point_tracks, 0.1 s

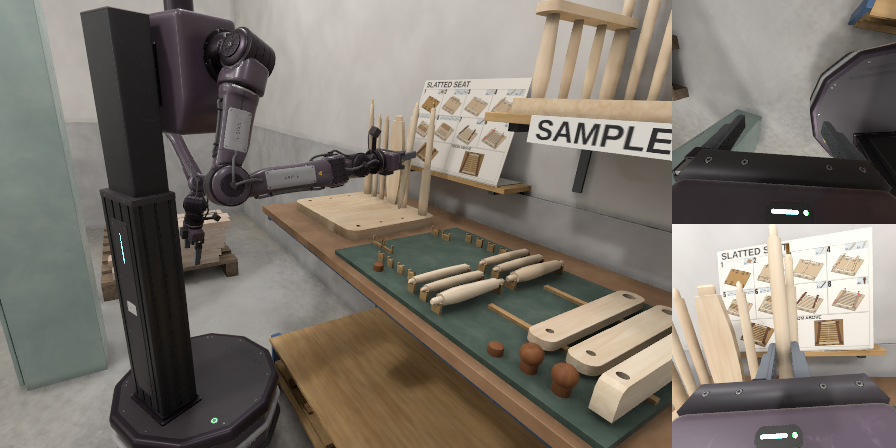R 223 -214 1151, 81 -25 53, 59 27 -76, 19. L -552 112 1444, -22 87 43, 57 47 -67, 110. Base. Camera 1162, 3 -95 -32
0: (378.7, 159.6, 1.087)
1: (403.3, 152.4, 1.166)
2: (412.6, 154.0, 1.136)
10: (192.9, 225.0, 1.392)
11: (196.7, 261.4, 1.401)
12: (186.1, 243.6, 1.488)
base: (0.000, 0.000, 0.000)

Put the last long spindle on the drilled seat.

0: (381.6, 163.5, 1.125)
1: (406.4, 152.7, 1.194)
2: (411.2, 153.6, 1.179)
10: (192.8, 225.0, 1.392)
11: (196.6, 261.4, 1.400)
12: (186.0, 243.6, 1.488)
